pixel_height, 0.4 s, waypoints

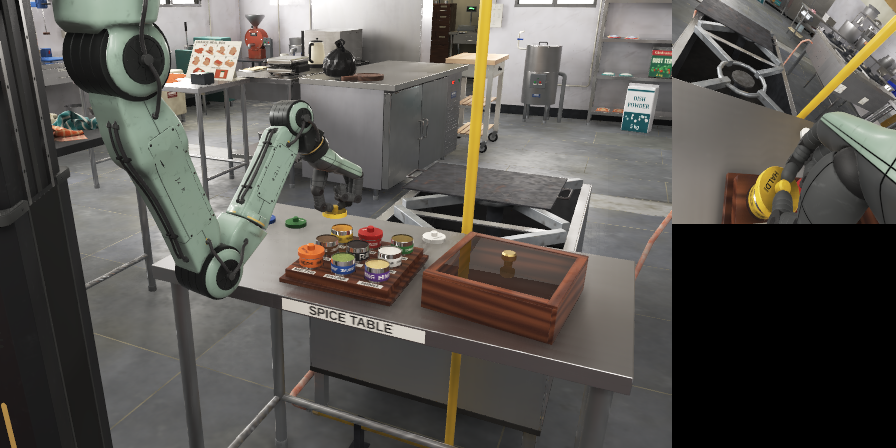R 0 456 1268, -1 100 0, 83 1 56, 3, tips 22 39 129, 24 70 131, 8 52 85, -13 49 76. Base. Camera 558, 0 36 93, 100 0 0

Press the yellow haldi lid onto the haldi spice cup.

R343216089500500499498t500502500i500499499m500500500r500500500 B500500500
